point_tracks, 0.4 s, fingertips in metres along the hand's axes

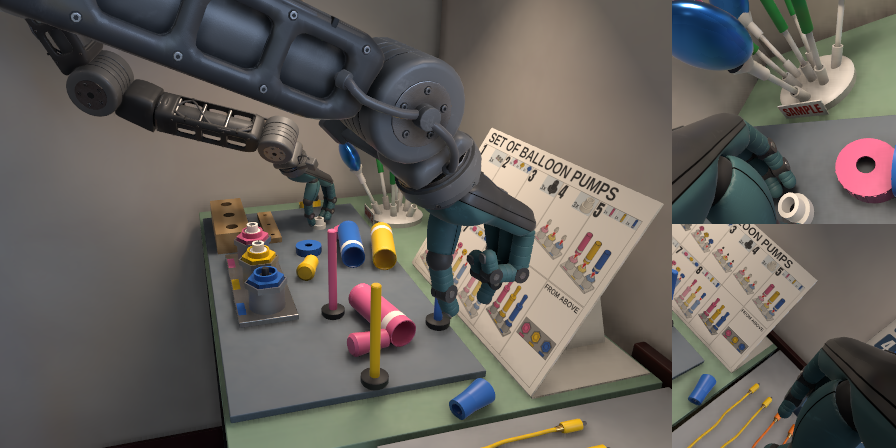R 122 67 540, 0 92 39, 85 -20 48, 14, tips 15 26 124, 15 68 125, 7 43 74, -10 40 66. L -38 -16 1307, 1 93 38, -58 32 -75, 31, tips 15 -23 124, 23 -70 125, 7 -70 126, -10 -40 66. Base. Camera 1285, -1 -92 -38
0: (480.4, 171.2, 0.493)
1: (453.6, 300.8, 0.532)
2: (481.5, 290.9, 0.548)
3 thumb: (0.015, 0.026, 0.124)
4 index: (0.015, 0.068, 0.125)
5 middle: (0.007, 0.043, 0.074)
6 ring: (-0.010, 0.040, 0.066)
10: (316.4, 163.9, 1.261)
11: (310.7, 219.5, 1.287)
12: (324.6, 212.4, 1.326)
13 thumb: (0.015, -0.023, 0.124)
14 index: (0.023, -0.070, 0.125)
15 middle: (0.007, -0.070, 0.126)
16 ring: (-0.010, -0.040, 0.066)
base: (0.000, 0.000, 0.000)

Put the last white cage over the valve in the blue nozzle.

0: (480.4, 171.6, 0.493)
1: (453.5, 301.2, 0.532)
2: (481.5, 291.3, 0.548)
10: (317.0, 164.8, 1.262)
11: (311.3, 220.4, 1.288)
12: (325.2, 213.3, 1.326)
14 index: (0.024, -0.070, 0.125)
